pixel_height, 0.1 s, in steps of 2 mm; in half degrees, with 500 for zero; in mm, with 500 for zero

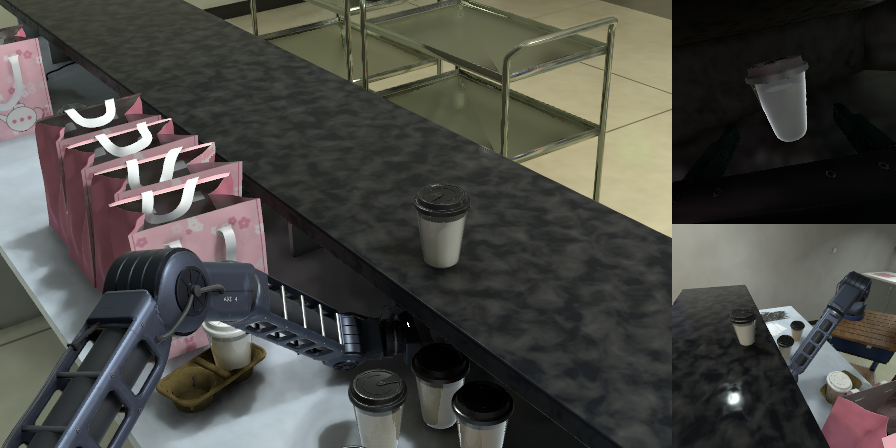R 185 998 1418, 99 2 13, 13 0 -99, 110. Camera 1884, -2 48 88, 100 5 0

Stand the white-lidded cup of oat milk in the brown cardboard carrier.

R470329443500500500500
